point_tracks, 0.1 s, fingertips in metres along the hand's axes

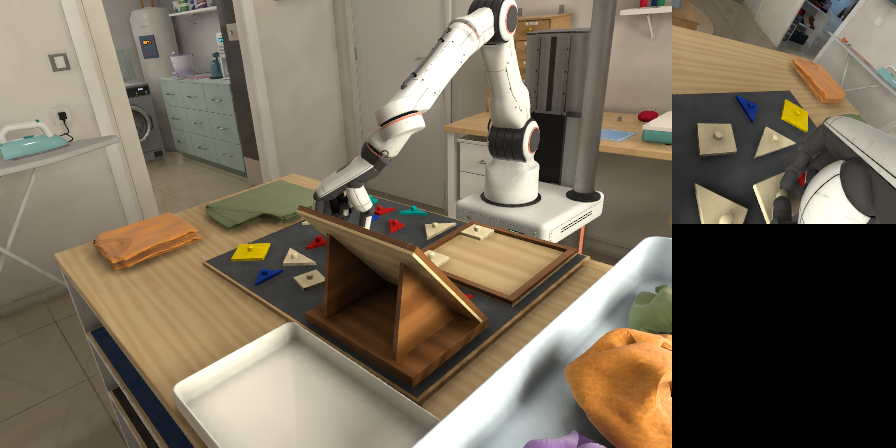R 18 35 1064, 10 91 39, -95 -3 31, 0, tips 24 50 155, 26 81 157, 9 62 95, -14 58 85, -31 58 76. Base. Camera 510, -10 -91 -40
0: (337.5, 187.8, 1.017)
1: (347.2, 238.9, 1.061)
2: (338.6, 238.6, 1.067)
3 thumb: (0.024, 0.050, 0.155)
4 index: (0.026, 0.081, 0.157)
5 middle: (0.009, 0.062, 0.095)
6 ring: (-0.014, 0.058, 0.085)
7 little: (-0.031, 0.058, 0.076)
base: (0.000, 0.000, 0.000)

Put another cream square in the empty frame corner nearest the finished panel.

0: (353.9, 187.4, 0.991)
1: (363.5, 239.5, 1.036)
2: (354.5, 239.2, 1.042)
3 thumb: (0.025, 0.053, 0.154)
4 index: (0.026, 0.078, 0.156)
5 middle: (0.009, 0.063, 0.095)
6 ring: (-0.014, 0.060, 0.083)
7 little: (-0.030, 0.058, 0.077)
